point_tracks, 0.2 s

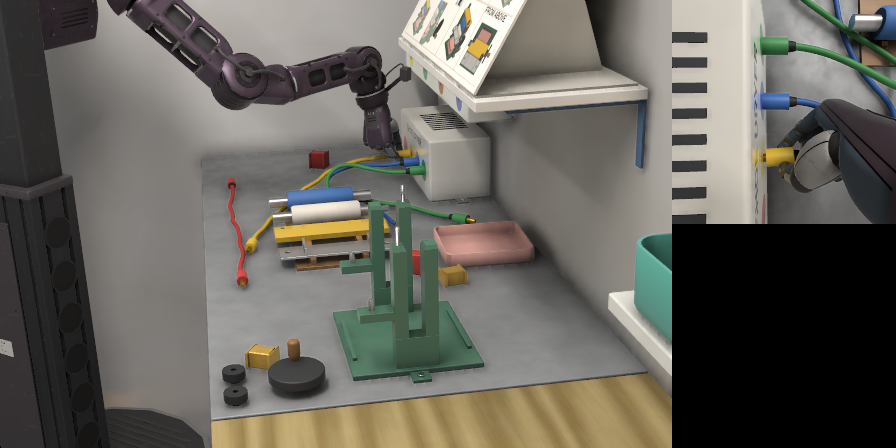R 135 -148 2084, 56 45 69, -24 89 -39, 0, tips 3 36 100, 12 57 107, 5 38 53, -8 36 47, -18 35 43. Base. Camera 1447, -5 -94 -34
0: (370.0, 118.7, 2.001)
1: (403.0, 145.5, 2.088)
2: (400.9, 154.1, 2.080)
3: (0.003, 0.036, 0.100)
4: (0.012, 0.057, 0.107)
5: (0.005, 0.038, 0.053)
6: (-0.008, 0.036, 0.047)
7: (-0.018, 0.035, 0.043)
base: (0.000, 0.000, 0.000)

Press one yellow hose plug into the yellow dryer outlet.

0: (373.0, 122.2, 1.996)
1: (403.3, 145.3, 2.091)
2: (402.5, 154.1, 2.083)
3: (0.014, 0.051, 0.094)
4: (0.018, 0.024, 0.093)
5: (0.005, 0.038, 0.055)
6: (-0.009, 0.036, 0.048)
7: (-0.018, 0.035, 0.044)
